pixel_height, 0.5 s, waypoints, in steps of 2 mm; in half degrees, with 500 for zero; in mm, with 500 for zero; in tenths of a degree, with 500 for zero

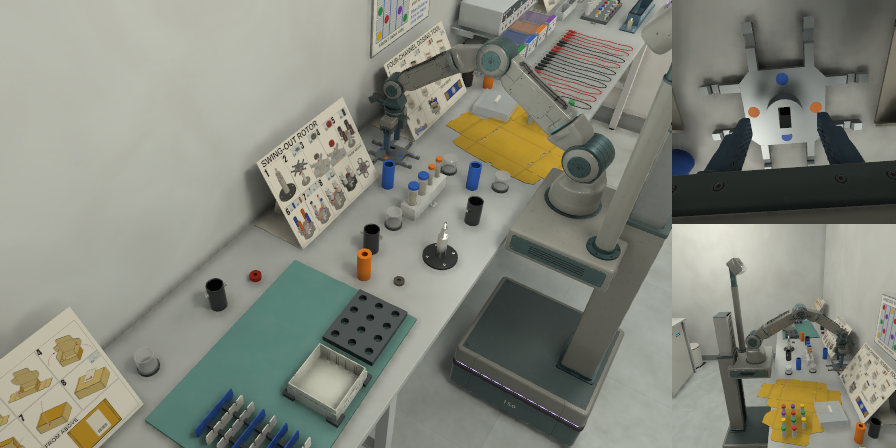R 186 1223 1700, 0 100 1, 53 -1 85, 64. Base. Camera 2083, -1 69 72, 100 1 0

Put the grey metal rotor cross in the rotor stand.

R391149413499501500500 B500500500
